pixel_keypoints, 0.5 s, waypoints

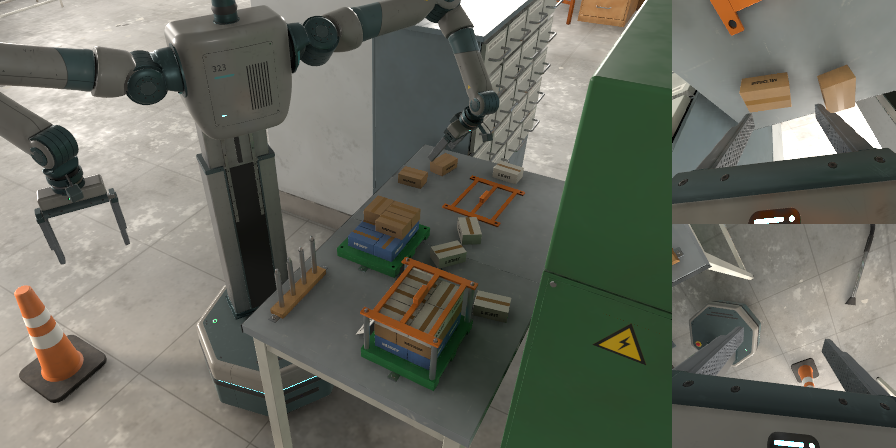R -545 53 1264, 5 79 61, -90 30 -32, 128. L 362 -249 1910, -33 45 83, -73 44 -53, 99. Base. Camera 1070, -4 -79 -61

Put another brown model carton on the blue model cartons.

R242469500 L625361514596400515618381513 B500500500
